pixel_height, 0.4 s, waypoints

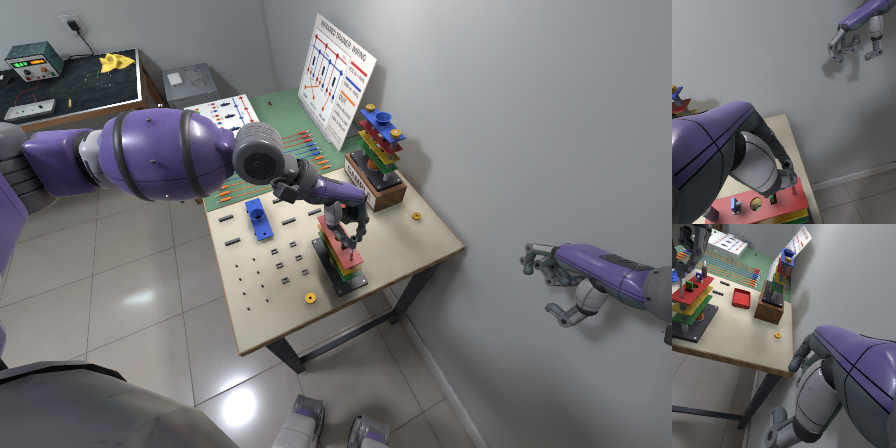R 320 402 152, -17 98 -2, -16 0 99, 30, tips 16 16 107, 16 78 108, 6 44 74, -10 40 66. L 31 408 257, 21 91 -37, -87 0 -49, 1, tips 15 -36 124, 16 -59 126, 7 -45 63, -10 -43 56. Base. Camera 605, 0 82 58, 100 0 0

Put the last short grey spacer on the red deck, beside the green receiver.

R534290202500500500501t499500500i500500500m500500500r500500500 L350238196501500495499t501487495i502512495m500500500r500500500
